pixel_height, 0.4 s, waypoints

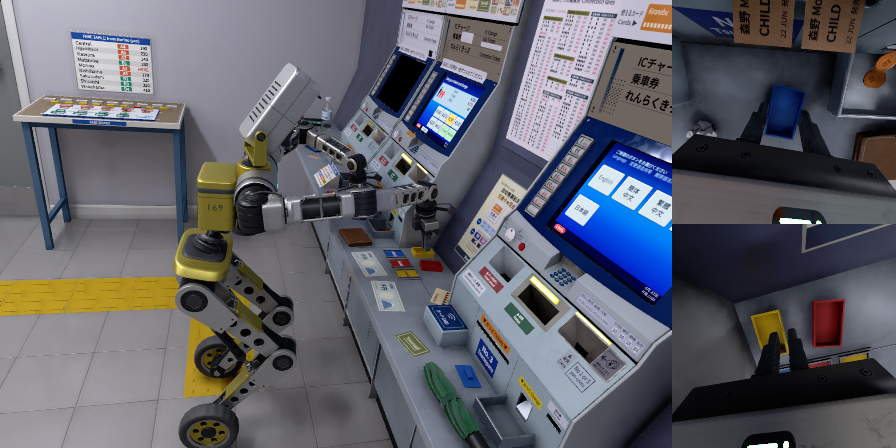R 394 731 1373, 21 98 4, 18 0 -98, 13. L 183 756 1648, 21 98 1, 6 0 -100, 42. Base. Camera 778, 5 44 89, 99 -11 0

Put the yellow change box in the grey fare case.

R425247040 L359212022500500500496 B500500500
